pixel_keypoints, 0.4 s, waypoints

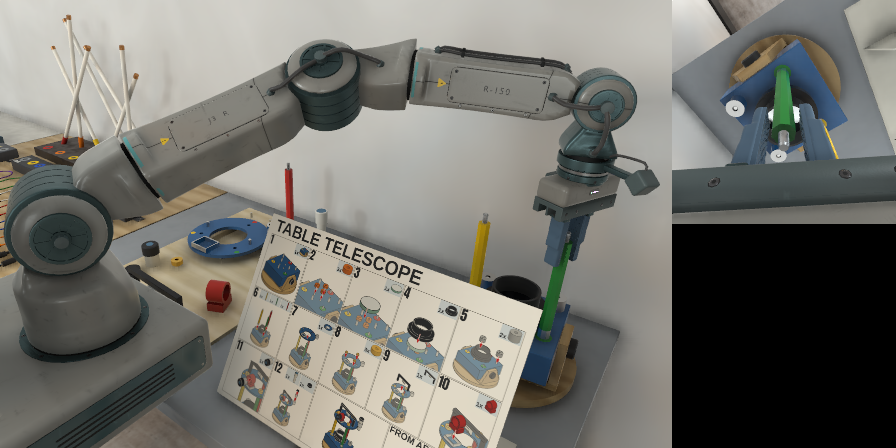R 328 43 748, -2 89 45, -87 20 -44, 27. Base. Camera 619, 1 -89 -45

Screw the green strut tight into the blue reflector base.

R742428500720531513728555485 B500500500
